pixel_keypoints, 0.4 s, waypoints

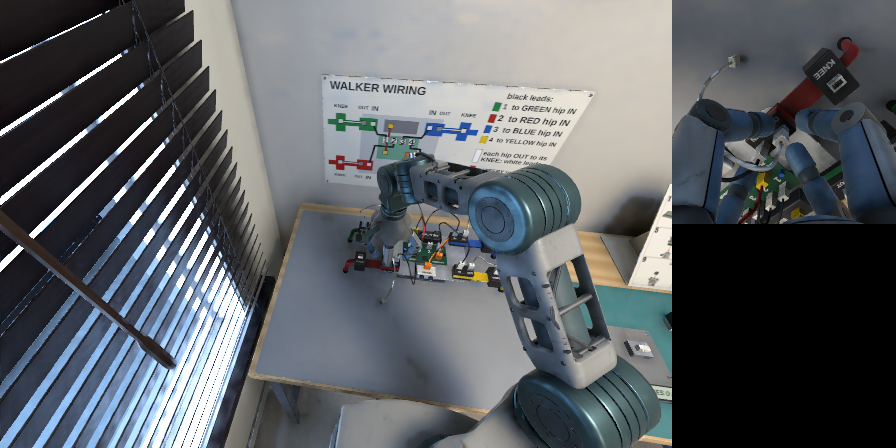R 137 79 853, 3 67 74, 14 -74 66, 21, tips 0 -25 155, 28 0 160, 0 15 154, -51 0 157. Base. Camera 806, 0 -66 -75

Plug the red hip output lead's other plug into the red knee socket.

R554496495549551492550530499t500501502i502500499m500505503r500500500 B500500500
